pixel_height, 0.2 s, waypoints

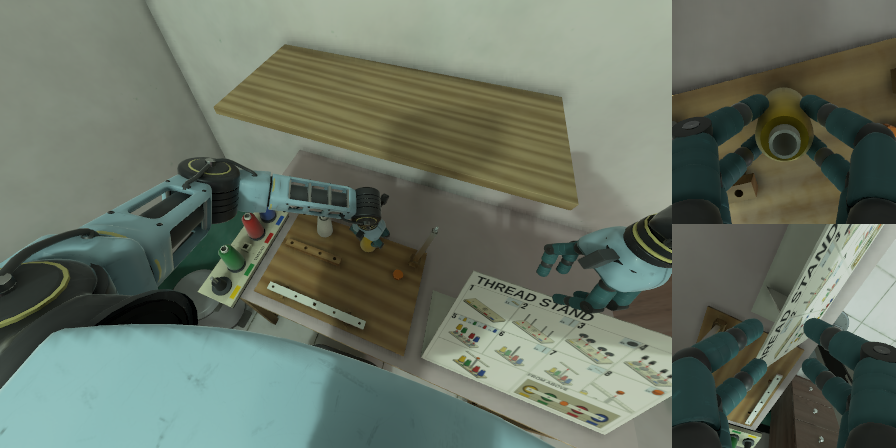R 380 395 131, 1 100 0, 11 0 -99, 29, tips 19 -23 131, 19 23 131, -19 23 131, -19 -23 131. L 103 642 361, 17 96 22, 80 -1 -60, 22, tips 19 19 130, 19 -19 131, -19 -22 131, -19 22 131. Base. Head 18 58. Camera 729, 0 85 53, 100 0 0

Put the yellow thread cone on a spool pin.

R562282334500500500501t500500500i500500500m500500500r500500500 L359228128500501500485t500494498i500510497m500512497r500488496 B500500500 E499500
